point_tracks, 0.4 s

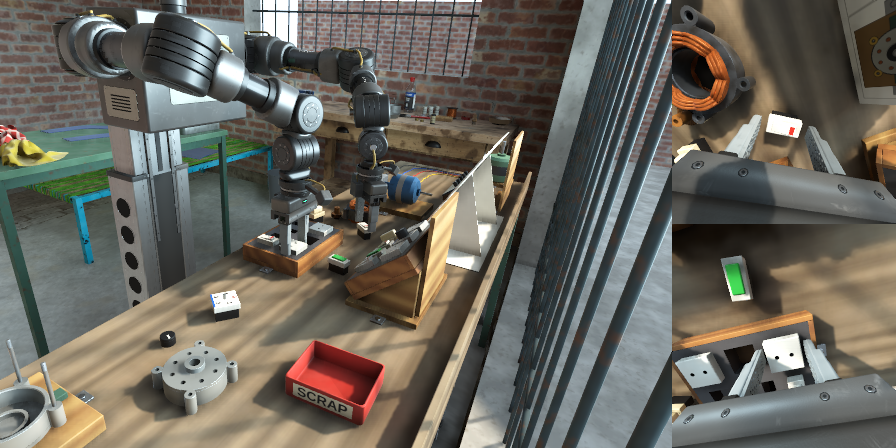R -93 44 910, -6 92 39, -48 32 -82, 54. L 78 -6 1082, -6 92 39, 40 38 -83, 62. Base. Camera 457, 6 -92 -39
0: (294.3, 191.9, 0.863)
1: (302.2, 237.2, 0.940)
2: (283.6, 249.1, 0.880)
10: (368.4, 177.3, 1.035)
11: (371.7, 226.9, 1.048)
12: (357.4, 215.3, 1.116)
base: (0.000, 0.000, 0.000)

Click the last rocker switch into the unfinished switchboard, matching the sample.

0: (290.2, 178.5, 0.836)
1: (299.3, 226.5, 0.913)
2: (278.6, 237.6, 0.854)
10: (367.7, 180.0, 1.038)
11: (368.3, 227.2, 1.063)
12: (359.3, 219.8, 1.107)
